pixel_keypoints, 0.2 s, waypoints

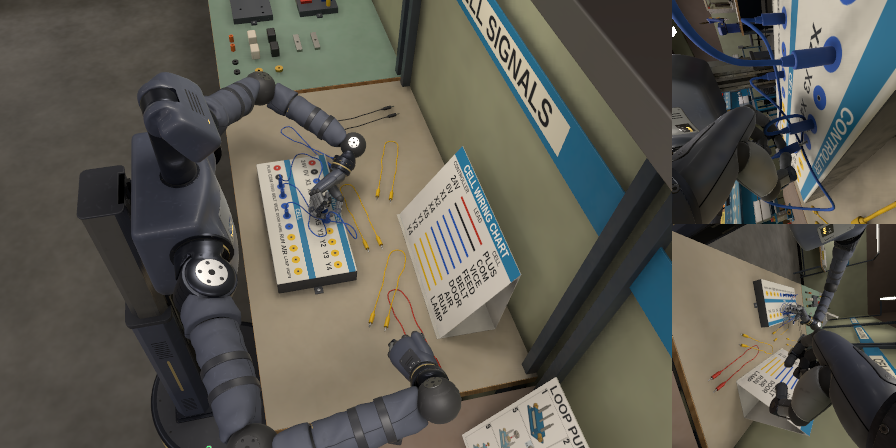R 163 273 1175, 39 19 90, -68 -60 42, 13, tips 17 27 106, 17 66 108, 6 44 74, -10 40 66, -21 39 60. L -23 -14 1663, 16 99 -2, 98 -16 13, 0, tips 19 -35 106, 19 -56 108, 7 -45 63, -10 -43 56, -22 -42 50. Base. Camera 1385, 1 -61 -79

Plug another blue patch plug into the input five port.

R562703500587712499573692501t500500500i500500500m499500500r500500500l500500500 L483427503492488503488489503t502489495i502510494r500500500l500500500 B500500500
